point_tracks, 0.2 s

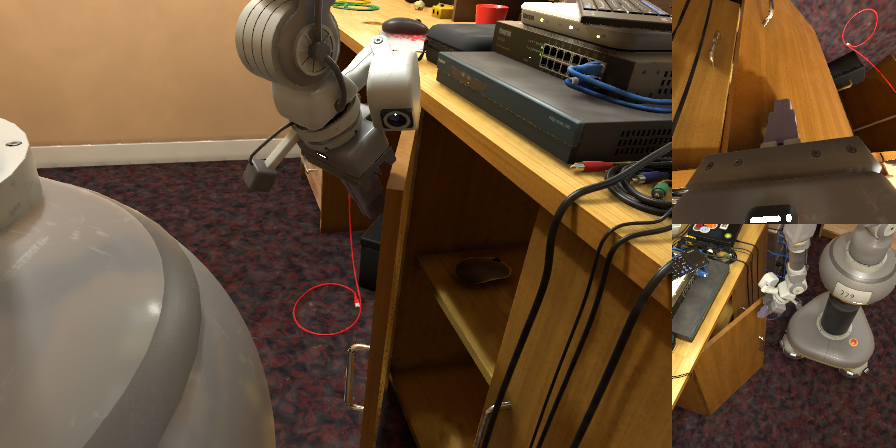R 43 -25 581, 37 58 73, -64 -40 65, 0. Camera 929, 4 -87 -50
0: (332.9, 128.5, 0.494)
1: (377.4, 205.1, 0.574)
2: (365.6, 198.7, 0.587)

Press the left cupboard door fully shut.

0: (356.6, 132.9, 0.490)
1: (401.0, 208.1, 0.569)
2: (388.8, 201.4, 0.583)
